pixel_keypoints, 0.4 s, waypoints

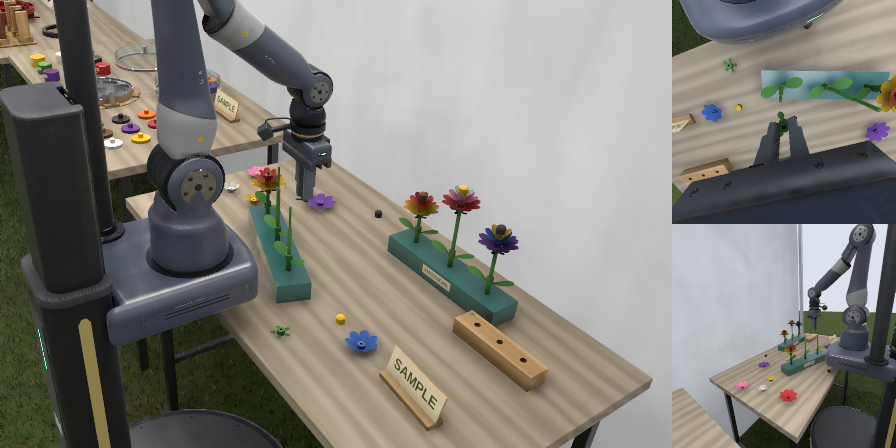R -64 -67 1361, -7 85 52, -56 -46 69, 15. Base. Camera 876, 6 -86 -51

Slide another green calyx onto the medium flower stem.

R458374493460459495453450492 B500500500
